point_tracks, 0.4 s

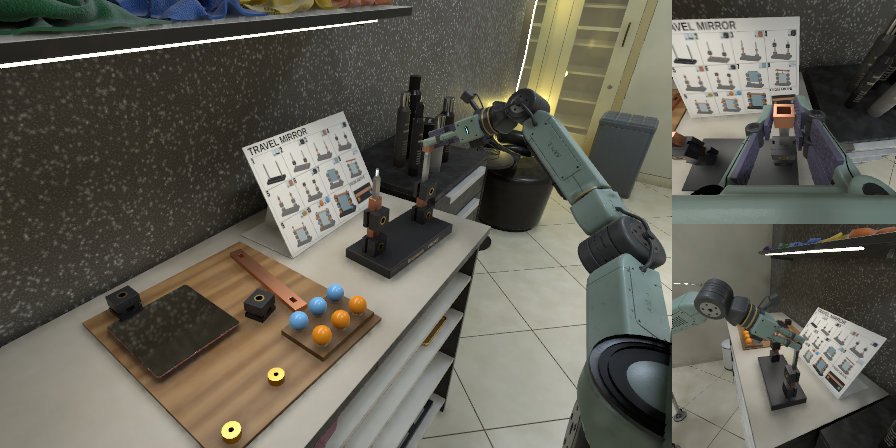R 250 -215 1094, -65 13 75, 67 -37 64, 25. Base. Camera 625, 1 -87 -50
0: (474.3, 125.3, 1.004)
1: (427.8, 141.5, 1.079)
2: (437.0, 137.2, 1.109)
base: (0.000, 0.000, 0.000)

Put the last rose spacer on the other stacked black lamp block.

0: (471.9, 139.0, 1.021)
1: (427.5, 153.4, 1.100)
2: (434.3, 150.1, 1.122)
